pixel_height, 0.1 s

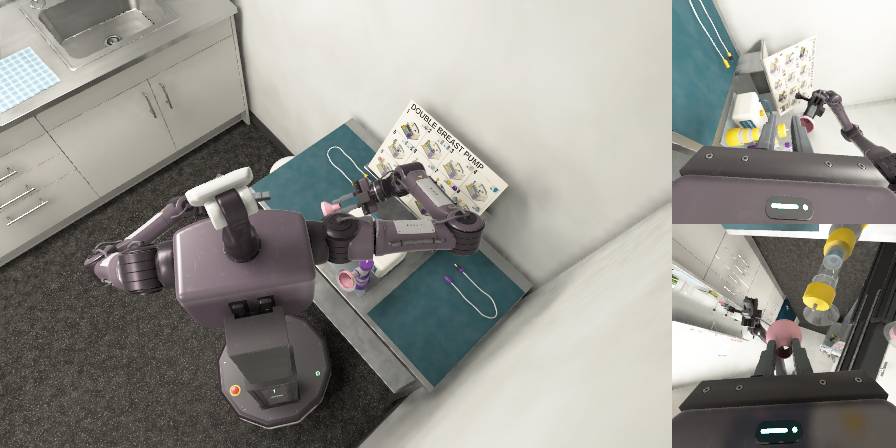R 96 1266 682, -89 42 -19, 39 45 -80, 22. L -137 1332 748, 98 0 20, 5 -97 -24, 20. Base. Camera 1553, 6 90 44, 100 -7 0

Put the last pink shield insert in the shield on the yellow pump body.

R324200270512496516498 L266195221500500500500
